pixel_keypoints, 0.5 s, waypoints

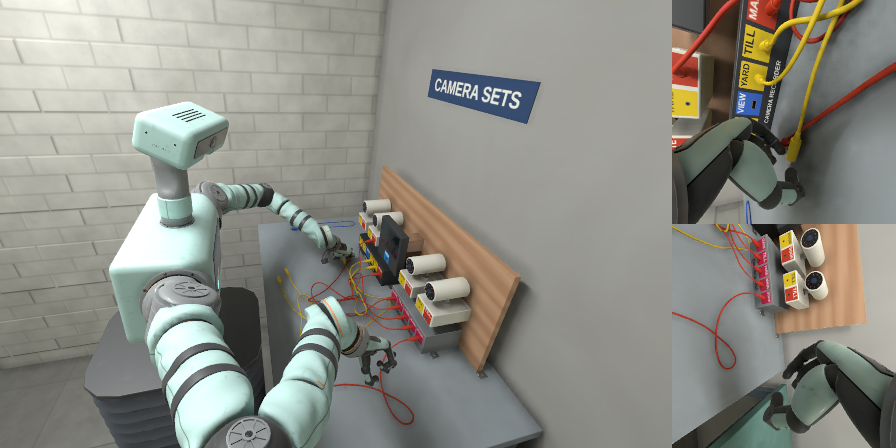R 97 319 647, 26 96 10, 77 -27 58, 11, tips 14 22 91, 15 56 92, 6 36 62. L 28 146 1330, -13 52 84, -98 5 -18, 12, tips 15 -22 91, 15 -56 92, 5 -36 62. Base. Camera 779, 5 -87 -48

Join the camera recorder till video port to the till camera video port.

R531649500540737497552721502t500500500i500500500m500500500 L511535494503555494510554494t500500500i500500500m500500500 B500500500
